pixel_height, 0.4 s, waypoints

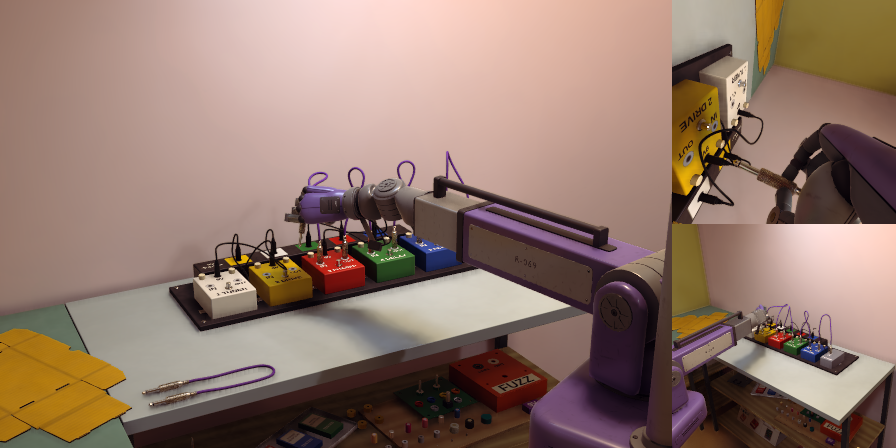R -87 621 1758, -43 41 81, -90 -18 -38, 0, tips 17 37 104, 19 57 104, 7 32 70, -8 29 64, -18 31 57. Base. Camera 797, -1 34 94, 100 2 0

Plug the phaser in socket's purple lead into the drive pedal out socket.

R288233138520495486501t503516490i504483488m500500501r500500499l501500500 B500500500
